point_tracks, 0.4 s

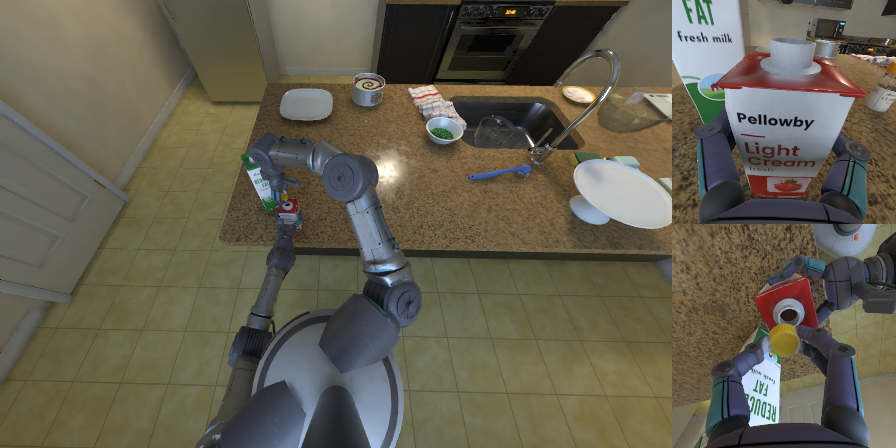R -157 -82 663, 0 50 87, -30 83 -47, 19, tips 0 -16 95, 8 15 96, -8 15 96. L -148 -39 731, 5 -81 59, 100 4 -2, 48, tips 0 30 96, 8 -30 96, -8 -30 96. Camera 1604, 0 -50 -87
0: (272.2, 166.2, 0.559)
1: (284.6, 190.3, 0.672)
2: (279.2, 200.5, 0.654)
3: (0.000, -0.016, 0.095)
4: (0.008, 0.015, 0.096)
5: (-0.008, 0.015, 0.096)
10: (282.8, 242.6, 0.660)
11: (300.1, 211.4, 0.730)
12: (279.2, 210.6, 0.731)
13: (0.000, 0.030, 0.096)
14: (0.008, -0.030, 0.096)
15: (-0.008, -0.030, 0.096)

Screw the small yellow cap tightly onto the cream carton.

0: (276.9, 172.3, 0.567)
1: (287.1, 196.9, 0.677)
2: (284.4, 203.3, 0.665)
3: (0.000, 0.004, 0.086)
4: (0.008, 0.000, 0.091)
5: (-0.008, 0.000, 0.090)
10: (282.8, 242.7, 0.660)
11: (297.8, 211.4, 0.730)
12: (281.4, 210.7, 0.731)
13: (0.000, 0.009, 0.092)
14: (0.008, -0.011, 0.093)
15: (-0.008, -0.011, 0.093)
